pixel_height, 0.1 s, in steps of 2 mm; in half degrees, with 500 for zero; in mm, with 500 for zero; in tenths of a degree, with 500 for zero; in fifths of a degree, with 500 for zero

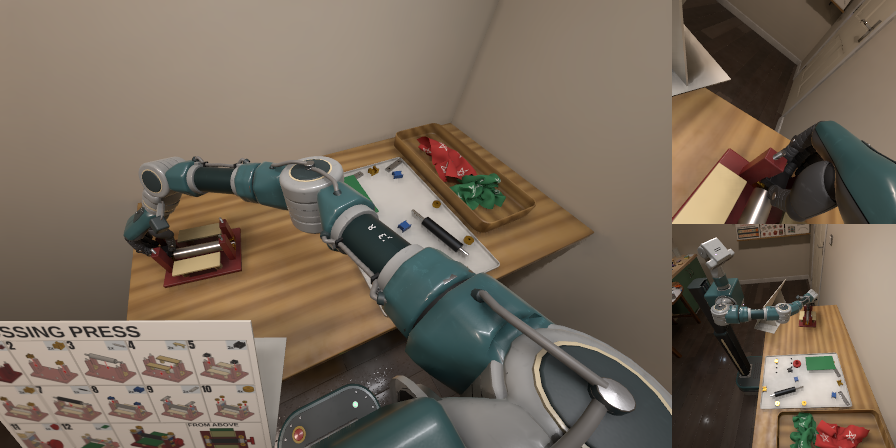R -431 523 327, -1 100 -1, -95 -1 -31, 18, tips 15 29 124, 21 62 125, 5 62 126, -11 66 122, -27 77 110. Base. Head -23 52. Camera 1391, 0 79 61, 100 0 0

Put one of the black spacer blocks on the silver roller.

R163249432500500500485t501515496i500490497m500494498l500500500 B500500500
